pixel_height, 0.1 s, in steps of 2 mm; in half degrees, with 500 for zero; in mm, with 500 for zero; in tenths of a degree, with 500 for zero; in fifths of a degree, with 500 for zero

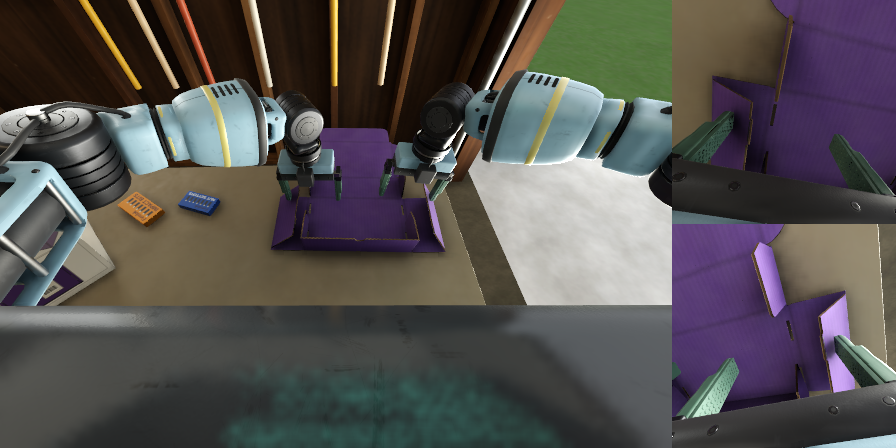R 167 462 402, -9 100 1, 99 9 -5, 110. L -55 482 412, 5 100 1, 100 -5 -5, 110. Base. Head 0 56. Camera 1399, 0 83 56, 100 0 0

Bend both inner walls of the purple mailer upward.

R411190471500500500500 L299188469500500500499 B500500500 E500500
